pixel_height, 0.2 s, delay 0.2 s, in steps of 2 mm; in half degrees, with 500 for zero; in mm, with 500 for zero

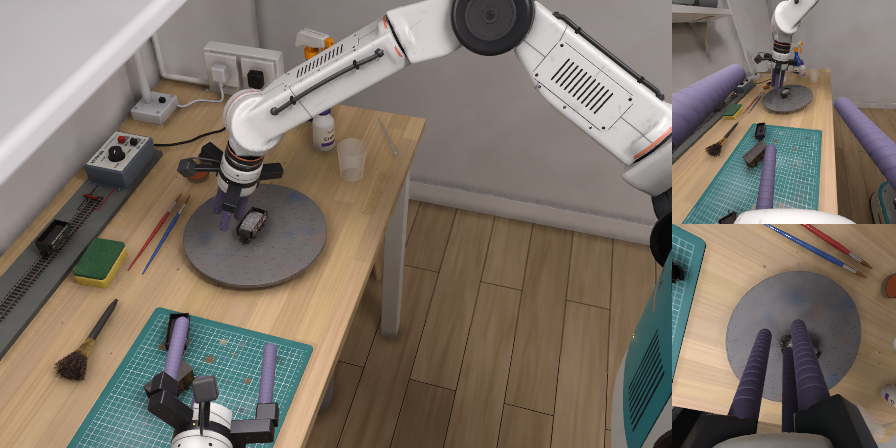R -215 860 914, -31 94 11, -76 -31 57, 29. L -163 723 513, 0 7 100, 100 -7 0, 116. Camera 1767, -1 69 72, 100 2 0

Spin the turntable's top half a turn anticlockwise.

R216243445489525504471 L217354522500500500500
